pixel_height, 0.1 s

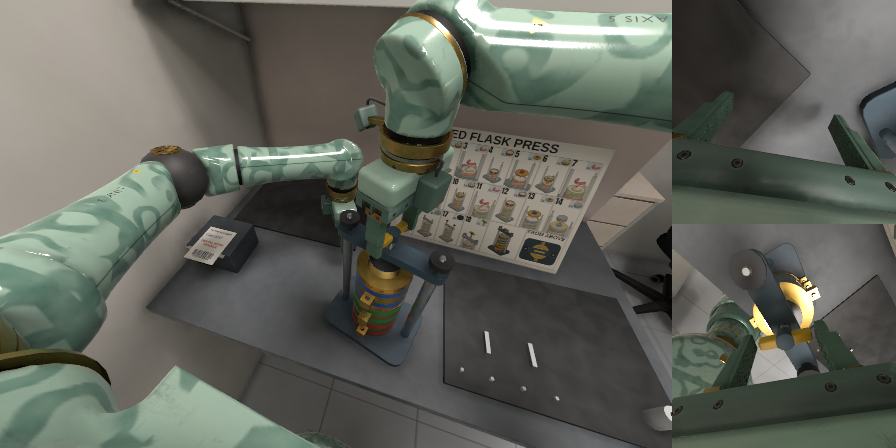R 80 260 235, 2 100 0, 74 -1 67, 67. L 10 474 439, -2 100 1, 18 1 -98, 110. Base. Camera 537, 0 72 70, 100 0 0

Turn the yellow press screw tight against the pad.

R392233278500500500482 L339230063 B500500500
